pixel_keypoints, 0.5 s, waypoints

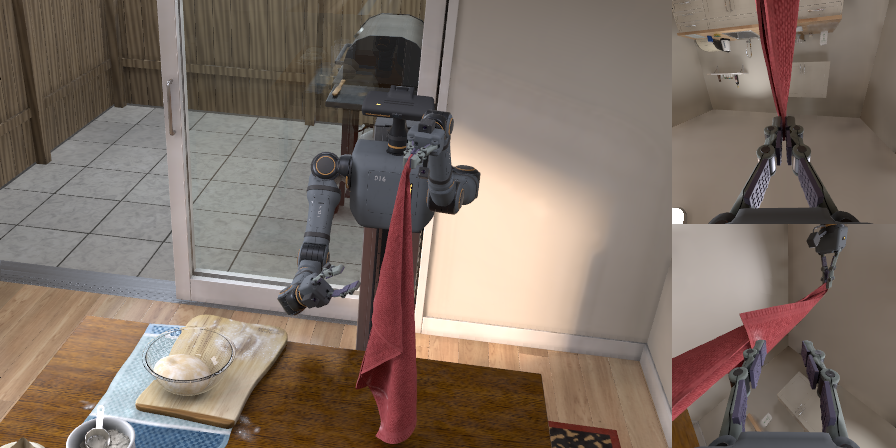R 24 135 1838, 61 -31 -73, -68 -68 -28, 48. L 161 -137 1606, -36 45 -82, 93 20 -30, 2. Camera 1376, 4 -89 -46

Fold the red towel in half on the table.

R491606507524602501510572510 L588374500577404500570403499
